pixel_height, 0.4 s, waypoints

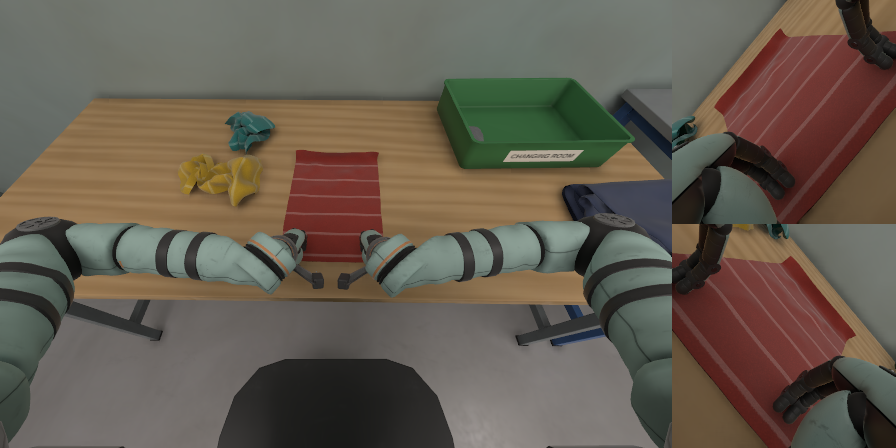R 68 516 248, 0 100 0, -7 0 100, 36, tips 13 15 104, 17 63 105, 4 63 106. L -82 516 250, 0 100 0, -11 0 -99, 35, tips 13 -15 105, 18 -63 105, 3 -63 105. Base. Head 0 48. Camera 534, 0 84 55, 100 0 0

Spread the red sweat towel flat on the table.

R365258015500500500501t500500500i500500500m500500500 L299257015500500500501t500501500m500500500 B500501500 E500500
